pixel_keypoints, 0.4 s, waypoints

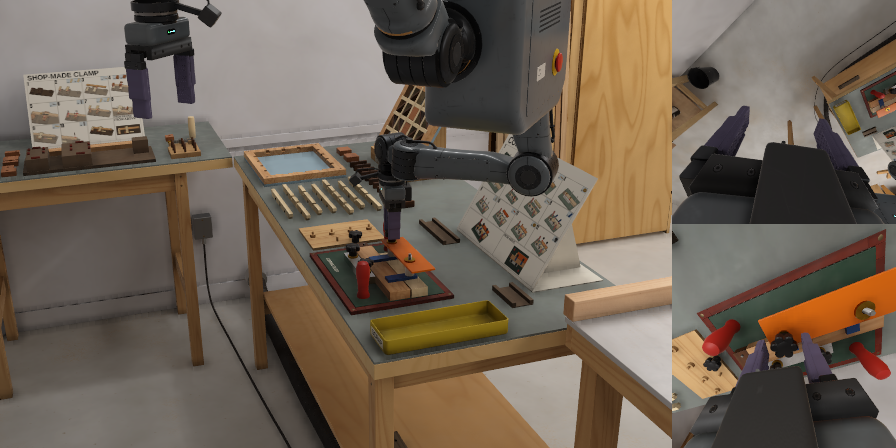R 137 15 2076, 2 93 36, 11 36 -93, 48. L -260 -185 1286, 2 93 36, 47 -33 82, 94. Base. Camera 883, -2 -93 -36

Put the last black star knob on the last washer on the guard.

R554428498551490498556505498 L321198500 B500500500
